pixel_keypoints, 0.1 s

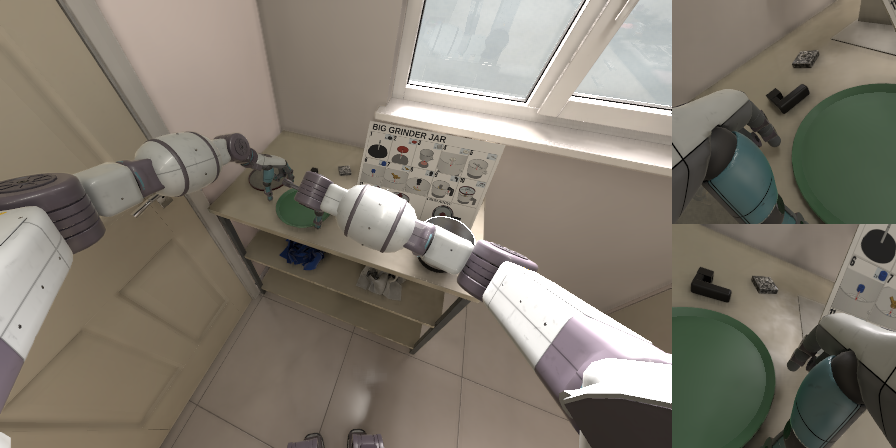R -24 -35 882, -10 58 81, 61 -61 51, 67, tips 21 -1 153, 21 117 155, 8 54 93. L -212 -140 968, 9 69 72, -57 63 -53, 67, tips 21 2 153, 21 -118 154, 9 -54 93. Base. Camera 1523, 0 -63 -78

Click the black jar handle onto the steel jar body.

R495449499t500500500i500500500m500500500 L436403499437452502451436496t500499500i500501501m500500500 B500500500
